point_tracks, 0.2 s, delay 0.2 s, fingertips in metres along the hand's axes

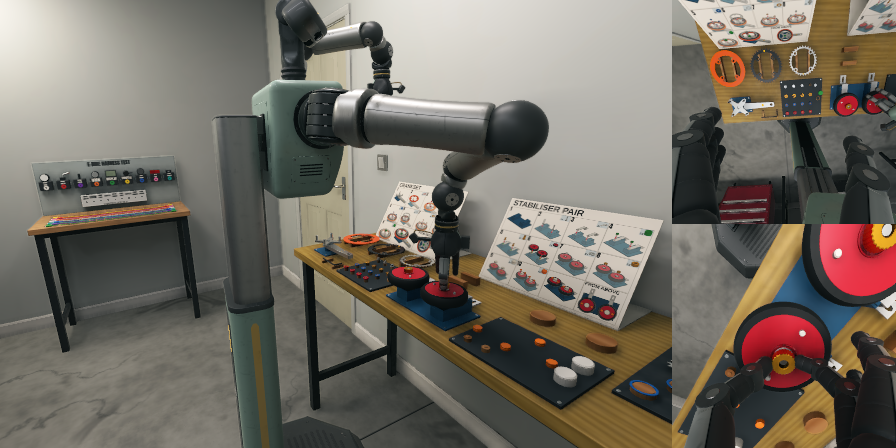R 291 154 969, 5 96 29, 36 -29 89, 21, tips 0 -20 144, 23 78 145, 0 18 146, -23 78 145. L 165 -366 1303, 3 97 24, 36 22 -91, 126, tips 0 76 145, 23 -74 147, 0 -74 147, -23 -74 147. Base. Camera 495, -3 -97 -24
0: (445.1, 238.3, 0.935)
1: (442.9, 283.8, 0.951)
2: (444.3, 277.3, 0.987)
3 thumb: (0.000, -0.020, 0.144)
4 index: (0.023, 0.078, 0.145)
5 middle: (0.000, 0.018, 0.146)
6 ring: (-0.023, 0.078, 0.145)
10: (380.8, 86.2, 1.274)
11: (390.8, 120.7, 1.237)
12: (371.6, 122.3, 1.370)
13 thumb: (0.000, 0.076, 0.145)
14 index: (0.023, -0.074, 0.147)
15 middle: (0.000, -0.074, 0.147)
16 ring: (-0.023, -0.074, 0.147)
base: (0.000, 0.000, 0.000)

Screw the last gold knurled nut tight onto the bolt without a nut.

0: (443.3, 237.7, 0.939)
1: (437.5, 281.9, 0.964)
2: (449.5, 278.7, 0.976)
3 thumb: (0.000, -0.022, 0.144)
5 middle: (0.000, 0.019, 0.146)
10: (380.7, 86.2, 1.274)
11: (390.8, 120.7, 1.237)
12: (371.6, 122.3, 1.370)
